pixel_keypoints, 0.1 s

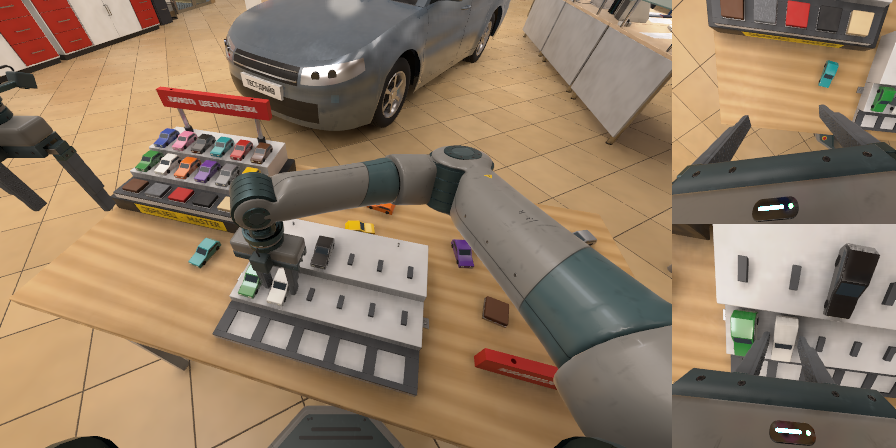R -125 138 594, 0 67 74, 97 19 -17, 52. L -518 -41 511, 0 66 75, 100 0 0, 128. Base. Head 0 48. Camera 593, 0 -67 -75

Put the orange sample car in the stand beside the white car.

R433523447428568455458579454 L180387500 B500500500 E499500
